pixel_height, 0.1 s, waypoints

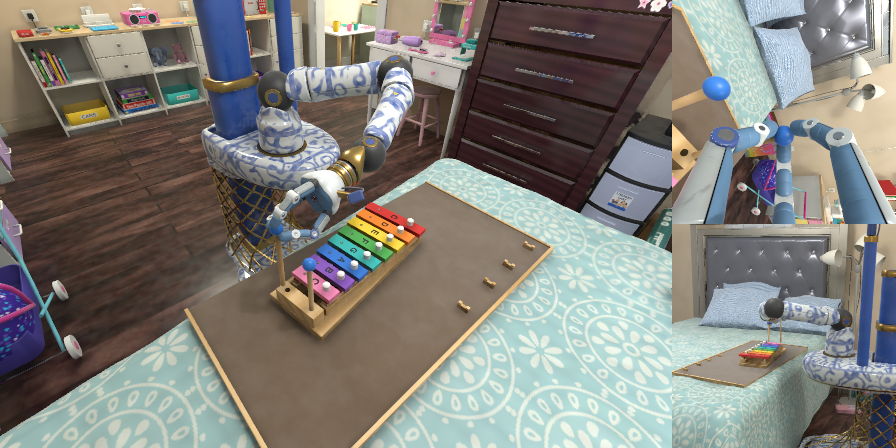R -95 365 429, -67 19 -72, -64 -64 43, 18, tips 0 -17 145, 14 8 146, -15 9 145. Base. Camera 597, 1 64 77, 100 -1 0

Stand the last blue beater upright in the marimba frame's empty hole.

R280228228500500499486t500512494i485493492m516491491 B500500500
